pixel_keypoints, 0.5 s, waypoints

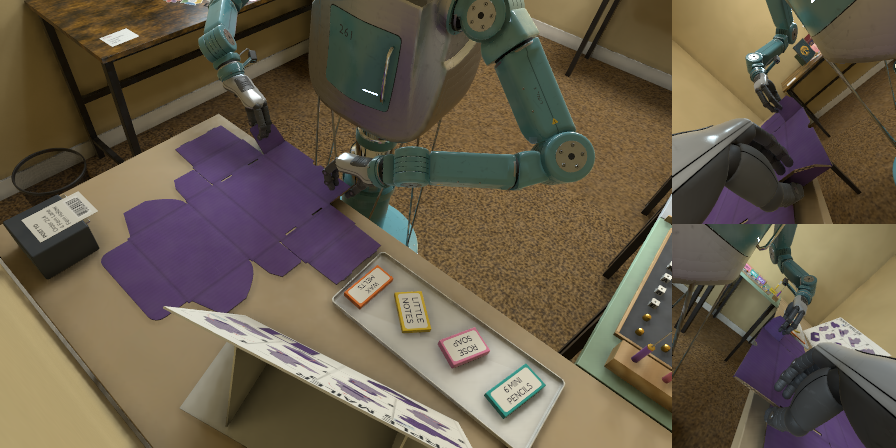R -190 -231 1149, 8 79 61, 60 45 -66, 23, tips 15 28 124, 21 65 125, 4 65 125. L 13 -82 1049, -29 50 82, 78 61 -10, 23, tips 15 -27 125, 21 -66 125, 4 -65 125. Base. Camera 790, 8 -65 -76

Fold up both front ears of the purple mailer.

R411285507425357482431357481t500501500i500500500m500500500 L526397503500436507490418496t500499500i500500500m500500500 B500500500
